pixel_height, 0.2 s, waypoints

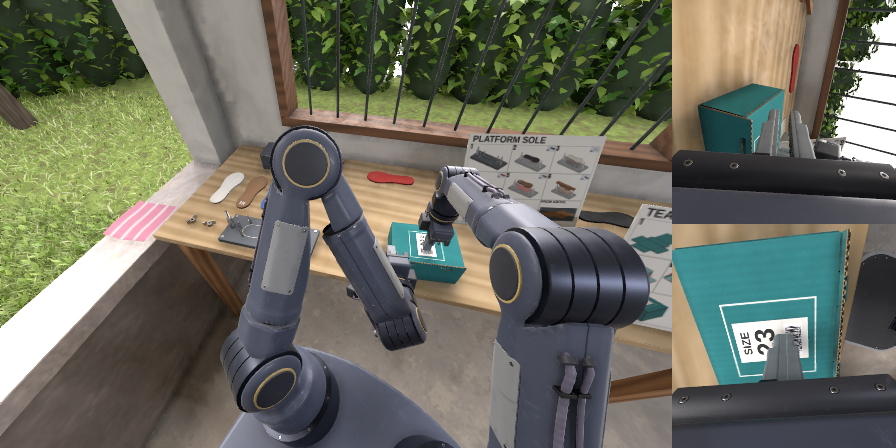R 259 546 409, 0 100 0, -14 0 -99, 0. L 139 504 354, 12 34 93, 5 -94 34, 10. Base. Head 31 48. Camera 637, 0 74 67, 100 0 0

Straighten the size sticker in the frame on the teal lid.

R427246098501499500501 L390252134500501500500 E498500
